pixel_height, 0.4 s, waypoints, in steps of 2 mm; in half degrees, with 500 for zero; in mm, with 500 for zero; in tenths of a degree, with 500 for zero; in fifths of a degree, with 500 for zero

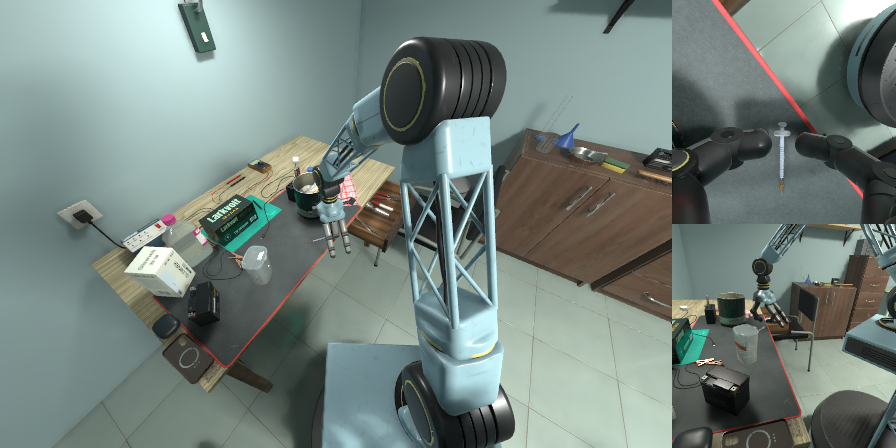R -21 713 599, 2 100 -2, 30 -3 -95, 20, tips 0 -23 158, 30 124 157, 0 20 160, -30 125 156. Base. Head 2 48. Camera 1499, 0 74 67, 100 0 0

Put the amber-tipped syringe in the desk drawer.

R330235376500501501499t500500500i500500500m500500501r500500500 B500500500 E500500
